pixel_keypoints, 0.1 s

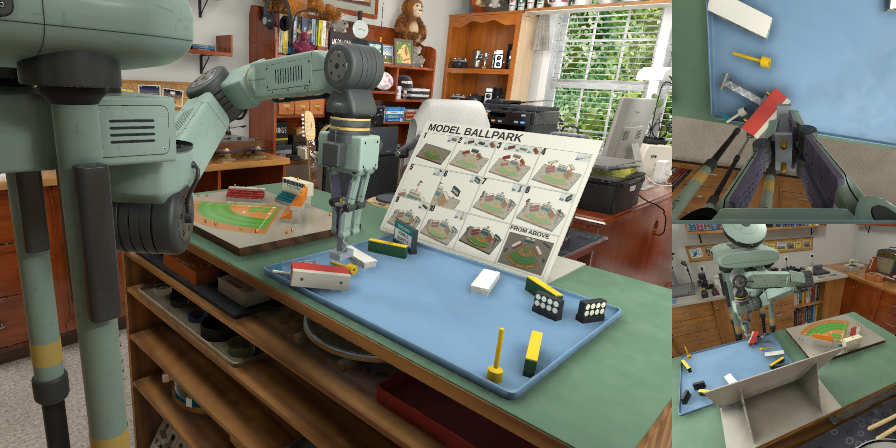R 12 0 822, -6 96 27, 79 21 -57, 11. Base. Camera 349, 5 -96 -27

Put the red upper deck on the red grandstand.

R544405449532517448546522453 B500500500
